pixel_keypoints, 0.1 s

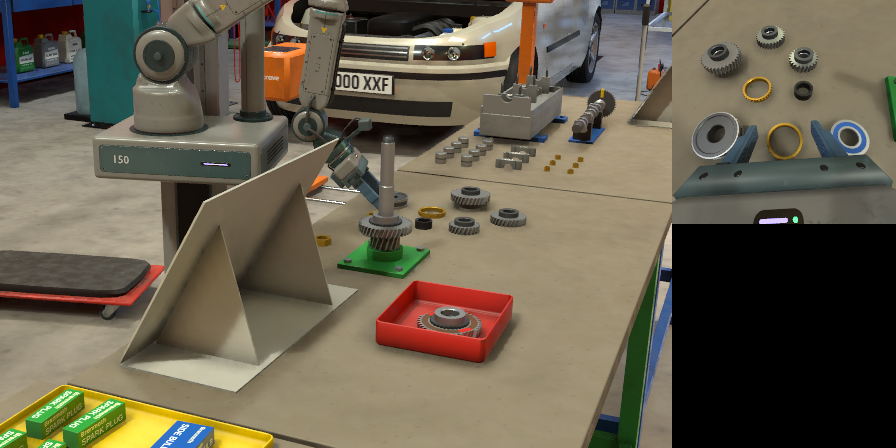R 98 -51 2062, 68 71 15, -11 30 -95, 76. Base. Camera 1420, 1 -95 -30

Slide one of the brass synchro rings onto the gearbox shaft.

R507405501546455501543474501 B500500500
